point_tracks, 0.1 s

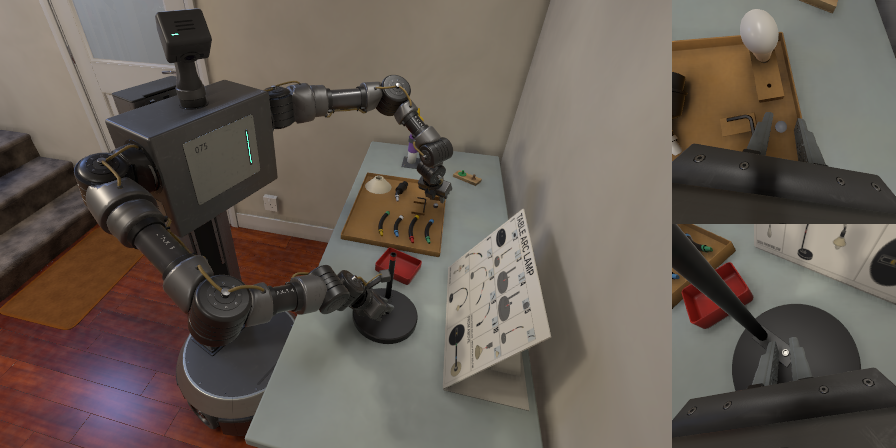R 139 223 1046, 59 32 74, 54 52 -66, 17. L 388 -100 1450, 33 40 86, 78 39 -49, 31. Base. Camera 863, 0 -79 -62
0: (361.9, 296.2, 0.957)
1: (381.1, 299.6, 1.058)
2: (389.5, 308.4, 1.034)
10: (433.0, 181.6, 1.347)
11: (442.7, 199.4, 1.437)
12: (430.5, 194.6, 1.462)
base: (0.000, 0.000, 0.000)

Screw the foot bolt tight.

0: (373.5, 305.2, 0.937)
1: (378.8, 302.1, 1.054)
2: (391.0, 307.4, 1.039)
10: (433.2, 181.7, 1.348)
11: (442.9, 199.5, 1.438)
12: (430.6, 194.7, 1.463)
